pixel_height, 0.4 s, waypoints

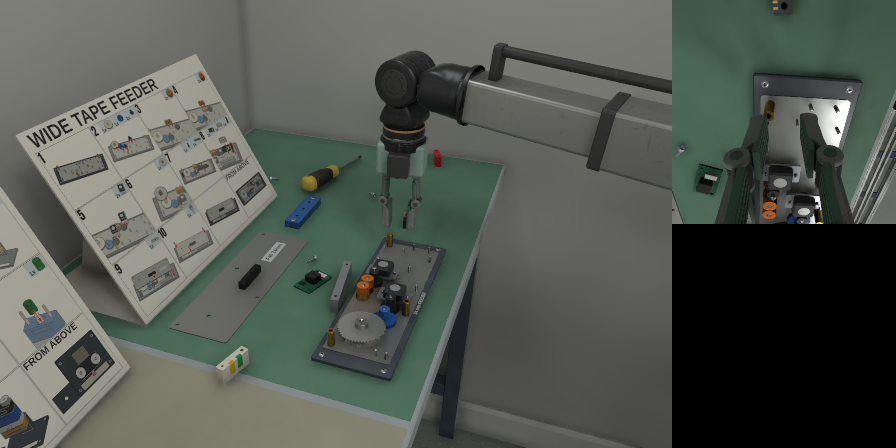R 102 494 880, 0 100 -1, 97 -1 -25, 26. Base. Camera 561, 0 50 87, 100 0 0

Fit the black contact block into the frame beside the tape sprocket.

R408197059501495500503
